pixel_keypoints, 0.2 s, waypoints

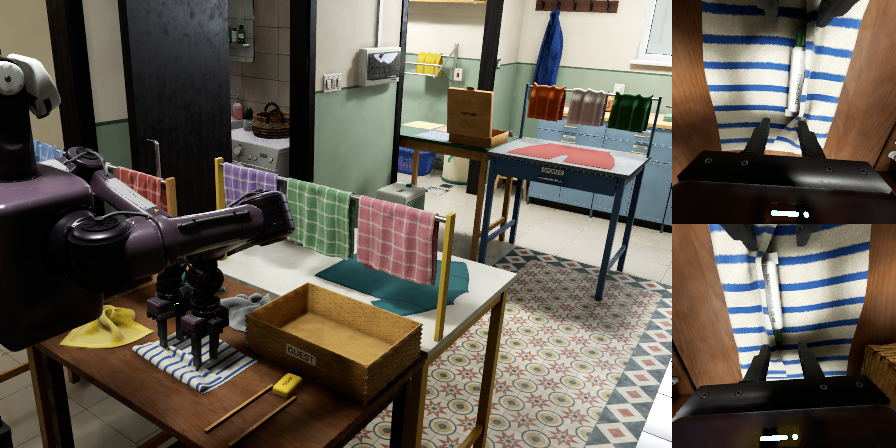R -315 322 1445, -6 95 31, 60 -21 77, 40. L -416 291 1521, -6 95 31, -60 21 -77, 40. Base. Camera 839, 3 -94 -34

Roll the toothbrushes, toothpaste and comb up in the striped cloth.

R371629502 L337604503 B500500500
